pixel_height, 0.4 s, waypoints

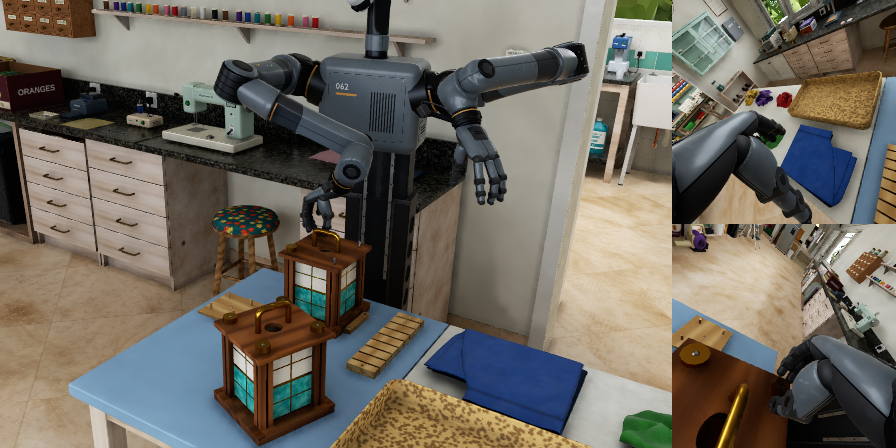R -26 623 1522, 1 100 -1, -72 1 70, 30, tips 17 23 123, 26 70 124, 6 70 125, -13 40 66. L 302 433 1311, -1 100 0, -43 -1 90, 96, tips 17 13 122, 29 -106 123, 6 -107 125, -18 -107 121. Base. Camera 824, 1 37 93, 100 -3 0

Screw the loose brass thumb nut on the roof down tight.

R317228201499457501492t500501500i500495500m500494500r500500501 L468188390t500500500 B500500500
